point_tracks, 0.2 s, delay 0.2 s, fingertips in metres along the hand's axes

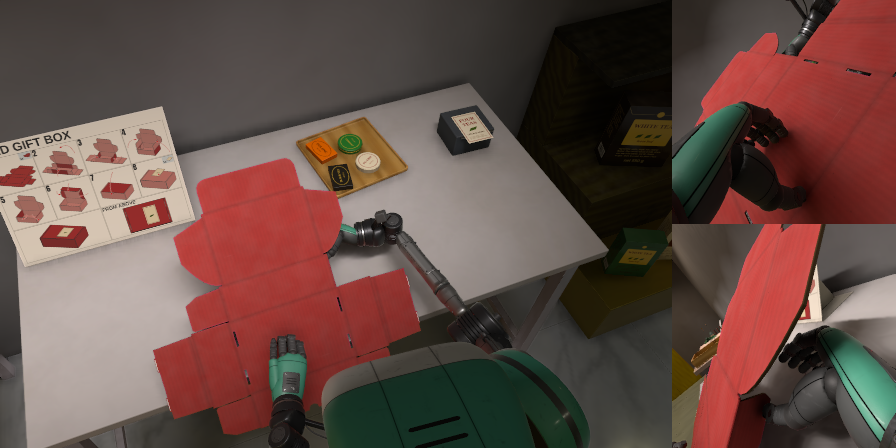R -76 73 1327, -69 69 -24, -73 -64 25, 55, tips 15 12 125, 21 82 126, 4 82 125, -12 82 122, -28 84 110. L -100 298 1239, -23 0 97, -15 99 -3, 64, tips 13 -5 124, 20 -84 125, 4 -84 125, -12 -86 122, -28 -89 109. Base. Camera 1174, 1 -62 -78
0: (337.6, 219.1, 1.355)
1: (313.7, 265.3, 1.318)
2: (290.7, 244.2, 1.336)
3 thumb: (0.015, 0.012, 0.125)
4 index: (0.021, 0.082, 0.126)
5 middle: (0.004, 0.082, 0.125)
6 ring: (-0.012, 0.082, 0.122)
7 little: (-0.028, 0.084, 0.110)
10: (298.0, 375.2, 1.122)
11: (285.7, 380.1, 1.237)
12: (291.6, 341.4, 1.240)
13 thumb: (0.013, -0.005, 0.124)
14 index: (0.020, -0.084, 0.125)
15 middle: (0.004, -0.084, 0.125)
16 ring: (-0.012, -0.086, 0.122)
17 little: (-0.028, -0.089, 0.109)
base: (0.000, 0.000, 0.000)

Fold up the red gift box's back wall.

0: (329.8, 208.9, 1.356)
1: (306.1, 254.8, 1.317)
2: (283.1, 233.9, 1.333)
3 thumb: (0.016, 0.012, 0.124)
4 index: (0.021, 0.081, 0.126)
6 ring: (-0.012, 0.083, 0.122)
7 little: (-0.027, 0.085, 0.109)
10: (296.2, 374.0, 1.134)
11: (284.1, 379.0, 1.249)
12: (289.7, 341.4, 1.252)
13 thumb: (0.015, -0.008, 0.125)
14 index: (0.021, -0.085, 0.125)
15 middle: (0.004, -0.086, 0.126)
17 little: (-0.028, -0.088, 0.110)
